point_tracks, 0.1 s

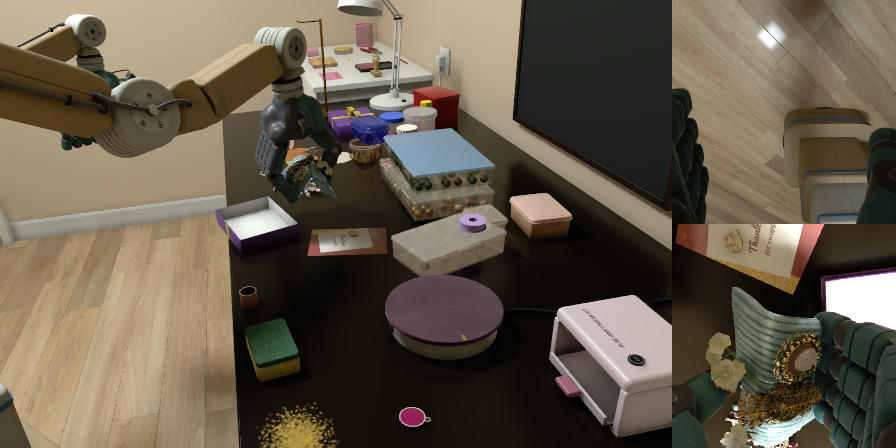R -68 -91 1165, 12 85 51, -93 27 -23, 55, tips 0 -45 180, 43 36 183, 14 36 183, -14 36 183, -43 36 183. L -581 -204 1433, 1 92 38, 83 21 -52, 156, tips 0 97 180, 43 -93 183, 14 -93 183, -14 -93 183, -43 -93 183. Camera 1282, -6 -89 -45
0: (292.4, 122.9, 1.104)
1: (319.2, 173.7, 1.174)
2: (284.1, 183.1, 1.157)
3: (0.000, -0.045, 0.180)
4: (0.043, 0.036, 0.183)
5: (0.014, 0.036, 0.183)
6: (-0.014, 0.036, 0.183)
7: (-0.043, 0.036, 0.183)
10: (94.5, 93.0, 1.387)
11: (124.8, 146.5, 1.387)
12: (81.5, 136.9, 1.479)
13: (0.000, 0.097, 0.180)
14: (0.043, -0.093, 0.183)
15: (0.014, -0.093, 0.183)
16: (-0.014, -0.093, 0.183)
17: (-0.043, -0.093, 0.183)

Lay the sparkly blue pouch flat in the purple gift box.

0: (274.8, 124.2, 1.098)
1: (300.5, 176.0, 1.169)
2: (266.1, 185.5, 1.145)
3: (0.000, -0.044, 0.179)
10: (94.4, 92.9, 1.386)
11: (124.7, 146.4, 1.386)
12: (81.4, 136.8, 1.478)
